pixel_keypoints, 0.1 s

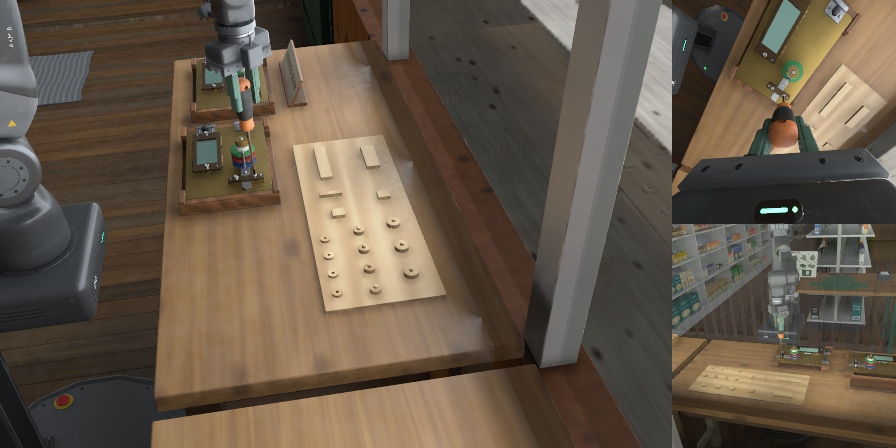R -165 -225 1305, 5 79 61, 67 -48 57, 31. Base. Camera 815, -4 -79 -61

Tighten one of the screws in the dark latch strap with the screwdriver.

R400224501403318510414315492
